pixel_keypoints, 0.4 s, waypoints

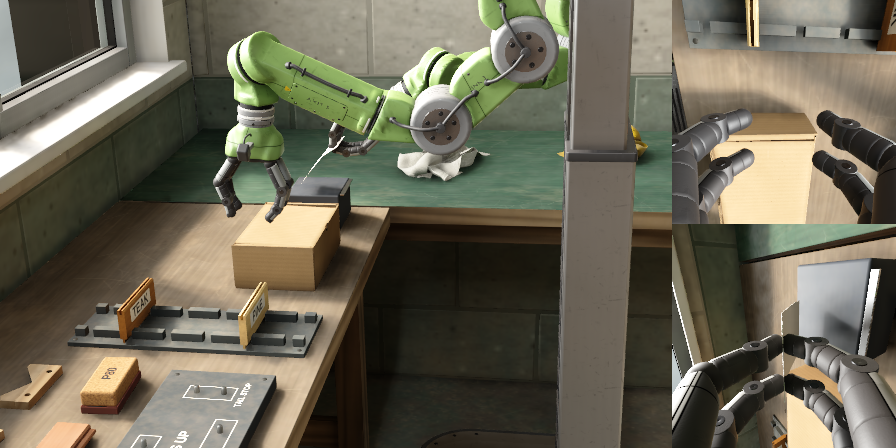R 5 -161 2078, -78 51 36, 60 78 17, 0, tips 18 -6 145, 18 5 145, -18 5 146, -18 -6 145. L -139 -27 1750, -6 93 37, -98 -12 16, 50, tips 18 33 146, 18 -33 147, -18 -33 147, -18 32 146. Base. Camera 745, -5 -94 -35

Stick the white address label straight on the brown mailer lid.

R523360425467400426473414427t500511495i500484492m500483491r500517491 L418373500398472500435479501t500500500i500500500m500500500r500500500 B500500500
